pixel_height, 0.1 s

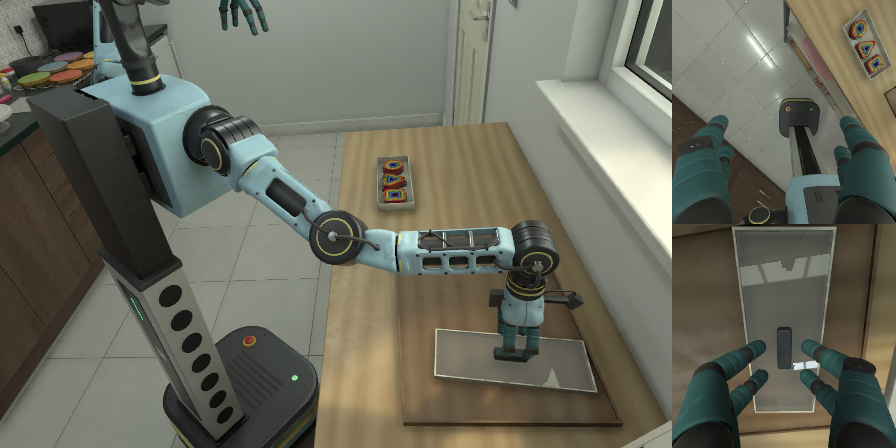R 255 705 534, 0 100 0, -18 0 -98, 36, tips 19 -26 131, 19 26 131, -19 26 131, -19 -26 131. L -281 298 1313, 0 100 0, 73 0 -68, 112, tips 19 66 131, 19 -66 131, -19 -66 131, -19 66 131. Base. Camera 775, -6 60 79, 99 10 0

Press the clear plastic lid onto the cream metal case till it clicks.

R512341065500500500501t500501500i500500500m500500500r500500500 L243025477500500500500 B500500500
